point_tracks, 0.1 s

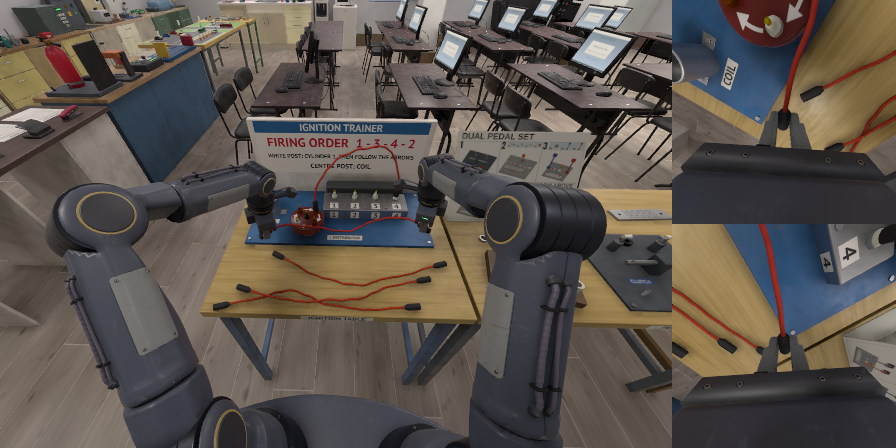R 266 5 775, 14 59 80, 39 -77 50, 16. L -216 25 788, -13 59 79, 39 77 -51, 16. Base. Head 5 45. Camera 1469, 0 -71 -71
0: (429.1, 198.2, 0.679)
1: (421.5, 229.2, 0.766)
2: (424.1, 220.0, 0.784)
10: (260.7, 206.0, 0.692)
11: (266.3, 235.8, 0.779)
12: (263.3, 226.6, 0.797)
base: (0.000, 0.000, 0.000)
head: (0.084, 0.784)

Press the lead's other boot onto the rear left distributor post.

0: (429.2, 191.2, 0.675)
1: (416.6, 218.7, 0.772)
2: (418.8, 213.8, 0.781)
10: (256.6, 201.6, 0.676)
11: (267.5, 227.7, 0.774)
12: (265.1, 222.7, 0.783)
